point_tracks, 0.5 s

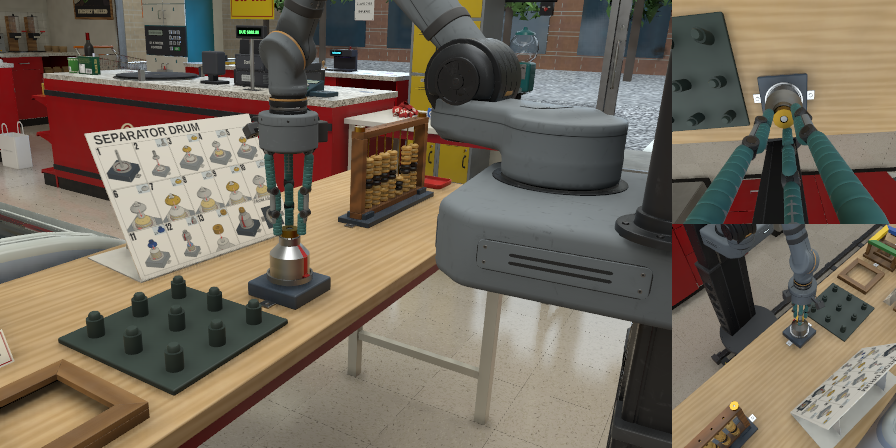R -82 2 1070, -1 95 31, -9 -31 95, 33. Base. Camera 1263, 2 -95 -31
0: (287.9, 157.3, 1.033)
1: (288.8, 228.7, 1.045)
2: (288.3, 219.5, 1.095)
base: (0.000, 0.000, 0.000)

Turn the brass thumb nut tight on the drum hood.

0: (287.8, 154.3, 1.032)
1: (288.6, 227.0, 1.037)
2: (288.1, 215.7, 1.100)
